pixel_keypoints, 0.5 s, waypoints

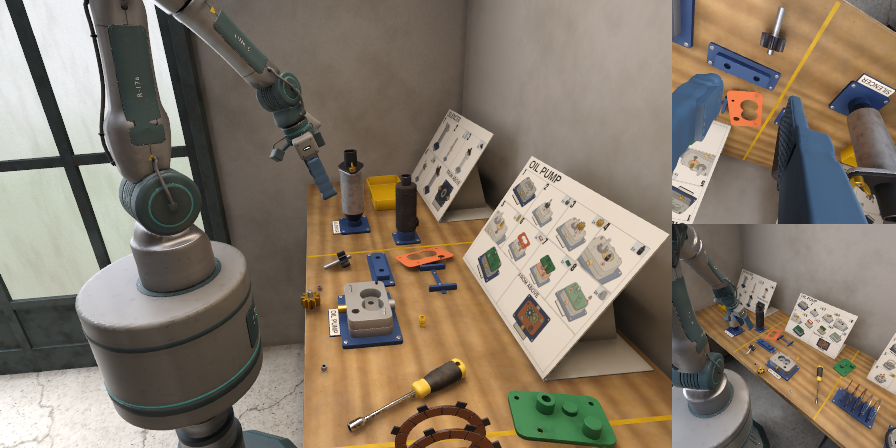R -27 -92 1046, 40 80 45, -21 -40 89, 52. Base. Camera 569, -7 -91 -42

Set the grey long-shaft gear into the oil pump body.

R472455553 B500500500
